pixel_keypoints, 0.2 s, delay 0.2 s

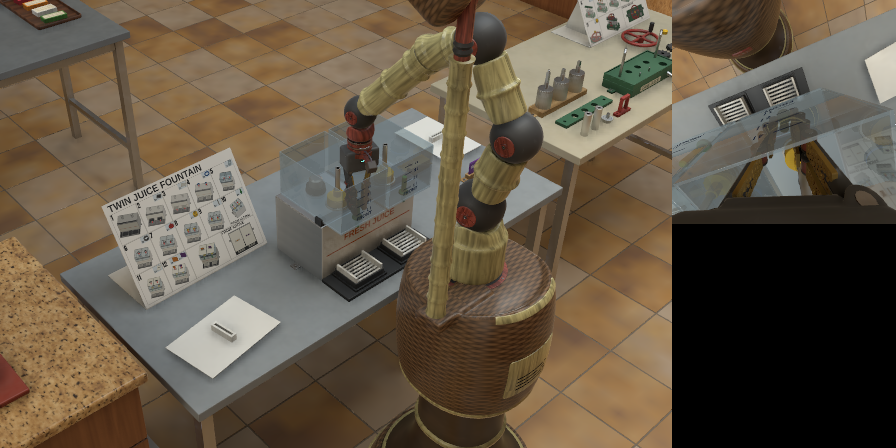R 58 -54 2324, -1 80 60, -92 23 -32, 20. Base. Camera 1616, 1 -79 -61

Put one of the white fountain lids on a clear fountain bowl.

R523385485529440486514445485
